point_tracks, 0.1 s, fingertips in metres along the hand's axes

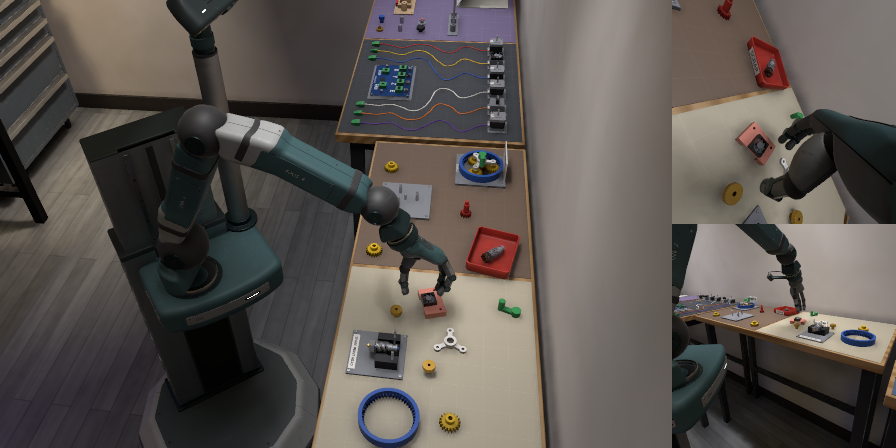R 183 136 1361, -5 88 48, 99 -3 15, 58, tips 15 11 124, 24 84 126, 6 83 125. Base. Camera 1117, -5 -73 -68
0: (428.4, 238.1, 1.303)
1: (403.8, 288.2, 1.355)
2: (439.6, 286.6, 1.367)
3 thumb: (0.015, 0.011, 0.124)
4 index: (0.024, 0.084, 0.126)
5 middle: (0.006, 0.083, 0.125)
base: (0.000, 0.000, 0.000)

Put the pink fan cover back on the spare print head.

0: (435.1, 230.3, 1.323)
1: (411.3, 280.4, 1.374)
2: (446.3, 277.8, 1.388)
3 thumb: (0.015, 0.010, 0.124)
4 index: (0.024, 0.083, 0.126)
